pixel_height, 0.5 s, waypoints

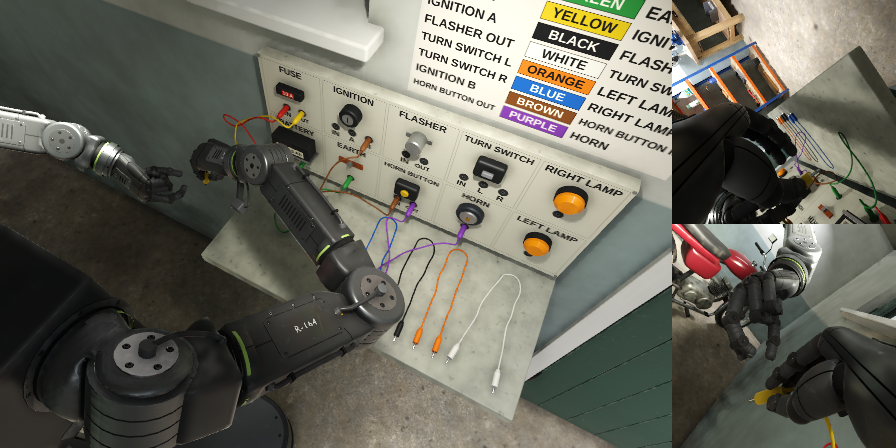R -265 685 557, -33 89 32, -86 -42 29, 3, tips 11 30 105, 21 45 106, 5 47 106, -8 35 47, -18 35 42. L -321 694 546, 82 39 43, -33 -30 90, 22, tips 13 -22 105, 20 -56 106, 5 -57 105, -8 -34 56, -18 -33 50. Base. Camera 868, -1 84 54, 100 1 0

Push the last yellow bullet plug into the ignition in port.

R242169202532479437497t503515495i497491497m500493497r500501499l500500500 L187176196501495495501t500500500i500500500m500500500r500500500l500500500 B500500500
